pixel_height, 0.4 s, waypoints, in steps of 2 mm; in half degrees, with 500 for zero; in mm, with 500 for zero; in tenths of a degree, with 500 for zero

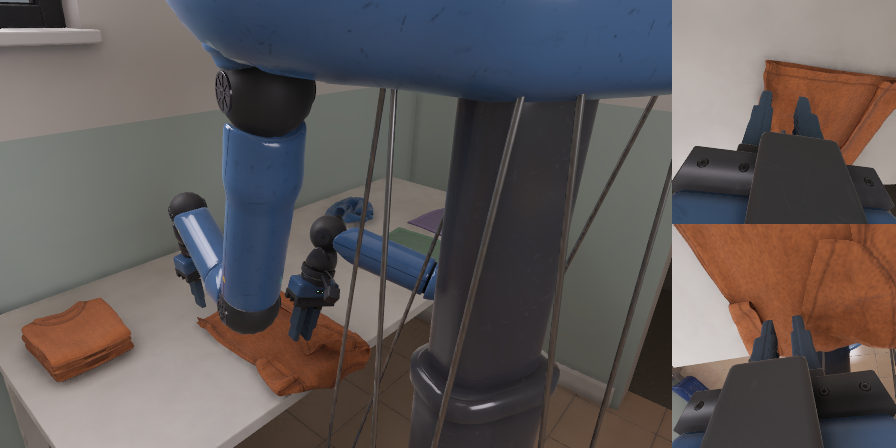R -63 623 854, -25 95 -17, 81 30 50, 19. L -283 608 963, 7 99 8, 68 -11 72, 26. Base. Camera 1484, 1 40 92, 100 -2 0

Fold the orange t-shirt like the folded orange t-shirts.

R296341426481474525505 L201304427491500508500 B500500500
